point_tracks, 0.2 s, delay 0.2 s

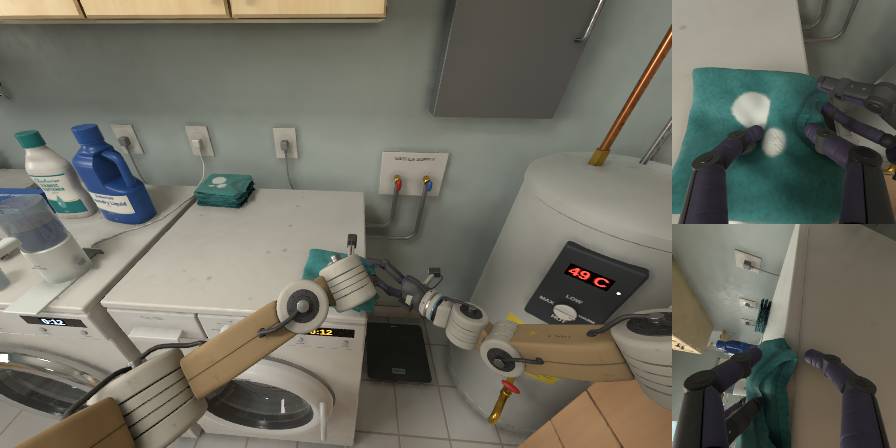R 95 117 676, -67 -34 66, 25 74 63, 45, tips 0 -32 146, 0 30 147. L 31 128 626, 6 18 98, 100 5 -7, 43, tips 0 30 146, 0 -30 147. Base. Head -3 36. Camera 492, 0 -81 -58
0: (414.1, 293.8, 0.597)
1: (370.7, 261.1, 0.656)
2: (374.9, 277.4, 0.697)
3: (0.000, -0.032, 0.146)
4: (0.000, 0.030, 0.147)
10: (347.4, 279.3, 0.508)
11: (361.7, 278.7, 0.623)
12: (334.7, 277.0, 0.628)
13: (0.000, 0.030, 0.146)
14: (0.000, -0.030, 0.147)
base: (0.000, 0.000, 0.000)
head: (-0.050, 0.621)

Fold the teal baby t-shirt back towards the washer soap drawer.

0: (410.6, 293.0, 0.598)
1: (368.1, 262.4, 0.662)
2: (371.6, 275.0, 0.694)
3: (0.000, -0.024, 0.145)
4: (0.000, 0.022, 0.146)
10: (349.9, 279.5, 0.508)
11: (363.6, 278.8, 0.624)
12: (336.8, 277.1, 0.628)
14: (0.000, -0.029, 0.146)
